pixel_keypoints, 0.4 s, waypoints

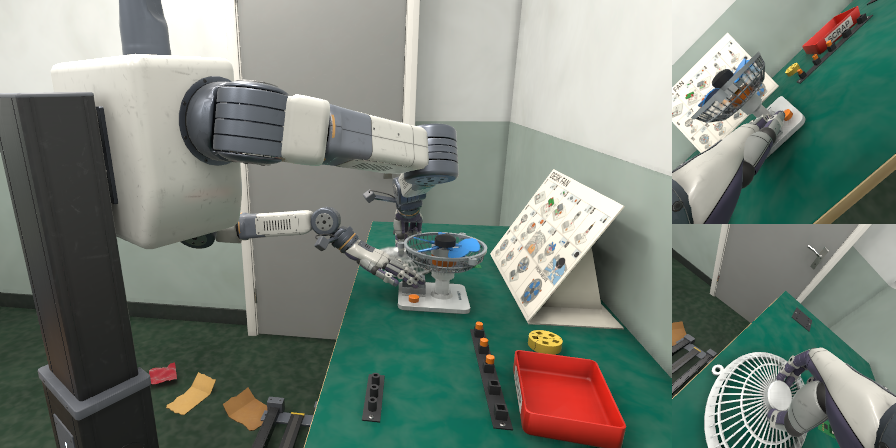R 185 68 1282, 1 96 29, 16 -29 95, 39, tips 15 18 125, 24 71 126, 6 72 126, -10 41 66, -21 39 59. L 105 172 1114, 19 95 24, -94 10 34, 31, tips 56 -104 74, 26 -143 97, 4 -155 100, -18 -145 98, -40 -122 85. Base. Camera 1356, -1 -96 -29

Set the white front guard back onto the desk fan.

R566467499565532505565524493t501521496i499491498m500491497r500500496l501500497 L537551507531618507544620513t500500500i498510510m502530524r501507508l500499500 B500500500
